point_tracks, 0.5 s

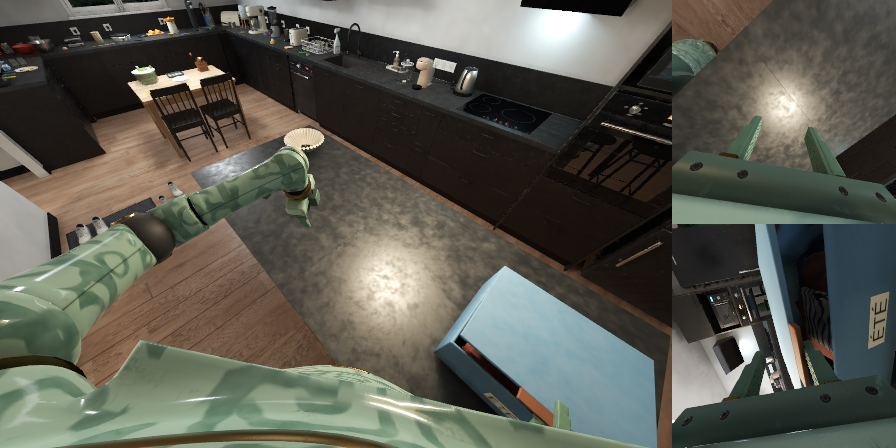R 467 414 490, 70 -27 66, -24 78 57, 52. L -81 -31 666, 9 43 90, 15 -90 41, 60. Base. Head 10 50. Camera 875, 0 -64 -77
0: (544.2, 466.6, 0.410)
1: (562.2, 407.2, 0.469)
2: (536.3, 417.1, 0.510)
10: (298.0, 190.0, 0.558)
11: (310.5, 201.1, 0.683)
12: (305.0, 224.8, 0.649)
base: (0.000, 0.000, 0.000)
head: (0.172, 0.872)

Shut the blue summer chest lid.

0: (527.3, 466.1, 0.440)
1: (548.8, 410.5, 0.494)
2: (525.3, 418.1, 0.537)
10: (298.0, 189.9, 0.558)
11: (310.5, 201.1, 0.683)
12: (305.0, 224.8, 0.649)
